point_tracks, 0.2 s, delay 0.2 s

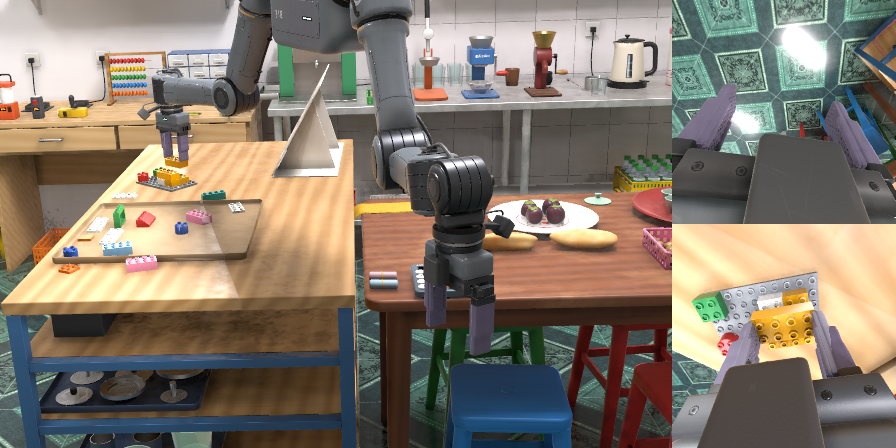R -454 -196 2516, 3 95 31, 76 18 -62, 57. L 167 146 1221, 3 95 31, -46 -27 85, 94. Base. Camera 1527, -3 -95 -31
0: (171.0, 112.1, 2.479)
1: (166.2, 152.2, 2.540)
2: (183.8, 155.7, 2.492)
10: (457.6, 247.2, 1.183)
11: (433.4, 314.6, 1.269)
12: (481.4, 345.0, 1.173)
base: (0.000, 0.000, 0.000)

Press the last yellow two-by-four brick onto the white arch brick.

0: (171.4, 115.1, 2.482)
1: (167.8, 155.1, 2.541)
2: (183.0, 158.3, 2.499)
10: (457.6, 247.2, 1.183)
11: (433.5, 314.6, 1.269)
12: (481.5, 344.9, 1.173)
